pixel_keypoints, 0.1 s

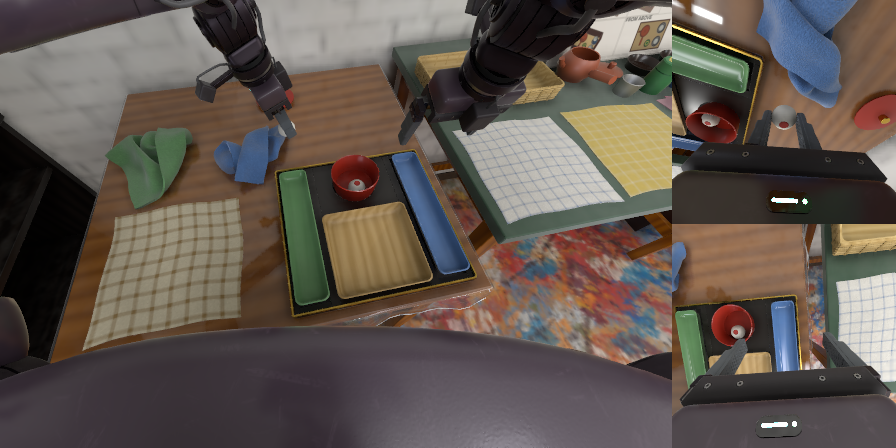R 171 -154 444, -7 19 98, 98 -17 11, 110. L -104 -206 554, 23 38 90, -46 -77 44, 35. Base. Head 0 60. Camera 1169, 0 -50 -87

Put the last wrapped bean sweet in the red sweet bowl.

R644284500 L433285480453348484464367491
